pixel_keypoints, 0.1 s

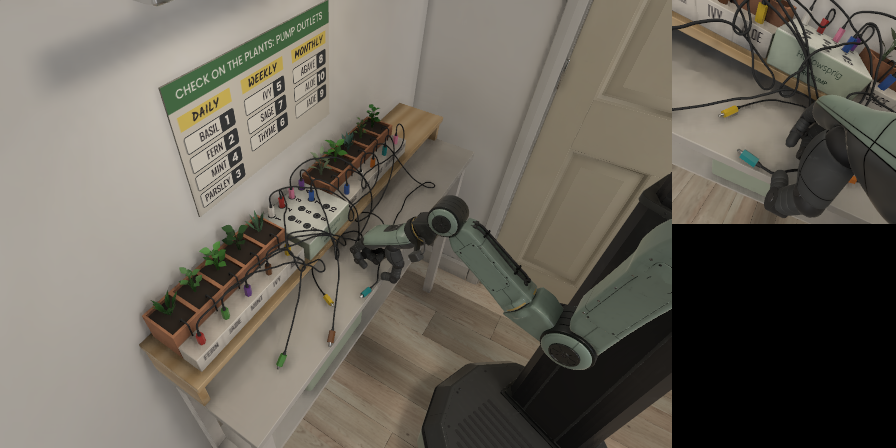R 94 122 1072, -12 80 59, -81 -43 41, 23, tips 22 27 129, 22 86 131, 8 53 90, -13 48 79. Base. Camera 884, 0 -70 -72

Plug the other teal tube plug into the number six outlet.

R546520492542582493530572491t500506499i501495500m500500500r500500500 B500500500
